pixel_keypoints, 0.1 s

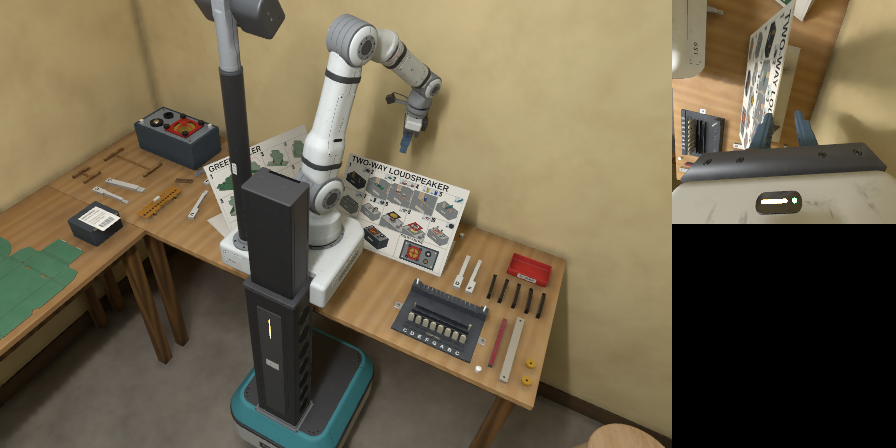R 219 -253 1570, -20 70 68, 15 -66 73, 30. Base. Camera 2012, 5 -73 -68

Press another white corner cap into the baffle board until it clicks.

R596343498584398497584384497 B500500500
